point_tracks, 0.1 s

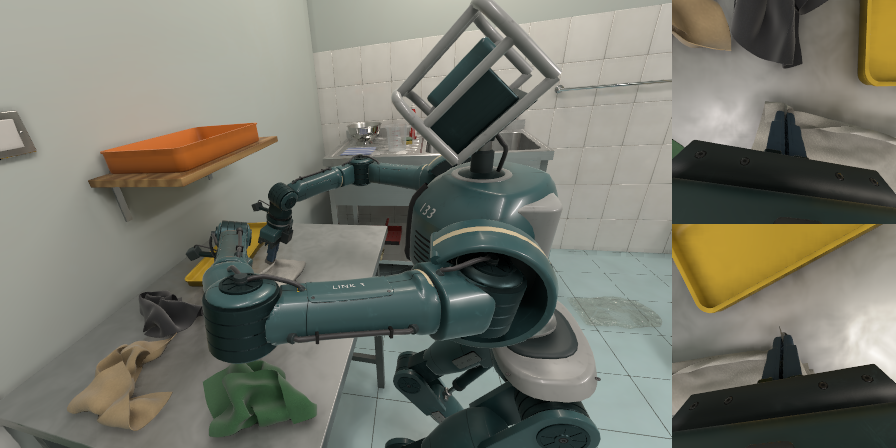R -194 98 940, -25 82 52, 35 -42 84, 2. L -262 194 752, -25 81 53, 36 -43 83, 2. Base. Camera 1330, -10 -90 -42
0: (276.8, 222.9, 0.878)
1: (268.7, 257.4, 0.931)
2: (272.5, 253.7, 0.949)
10: (229.5, 266.9, 0.689)
11: (229.0, 300.9, 0.761)
12: (223.1, 306.8, 0.743)
base: (0.000, 0.000, 0.000)

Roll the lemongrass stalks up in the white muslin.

0: (277.3, 225.5, 0.882)
1: (268.9, 259.7, 0.934)
2: (272.8, 255.8, 0.953)
10: (230.1, 270.0, 0.691)
11: (229.3, 303.3, 0.764)
12: (223.1, 309.4, 0.745)
